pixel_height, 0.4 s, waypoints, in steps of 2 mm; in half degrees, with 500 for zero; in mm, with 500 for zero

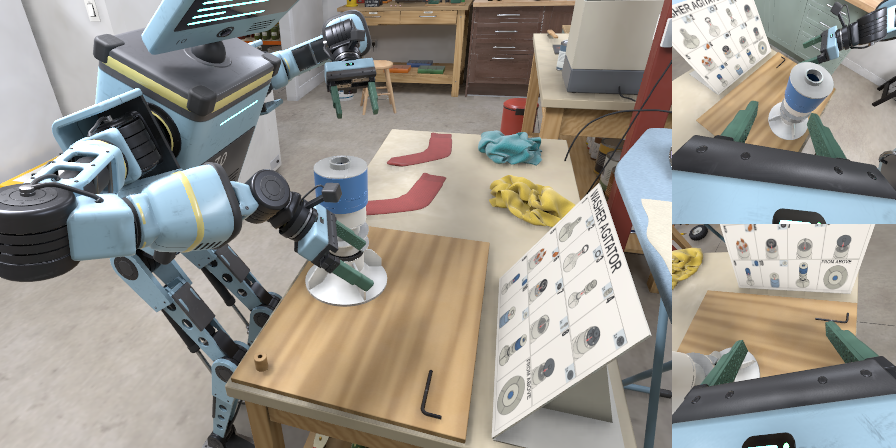R 20 476 665, 74 67 4, 5 0 -100, 110. L 31 316 1016, 12 60 -79, -99 2 -14, 70. Camera 1443, -3 51 86, 100 5 0

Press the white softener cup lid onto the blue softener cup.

R360261483 L358106564501500500500
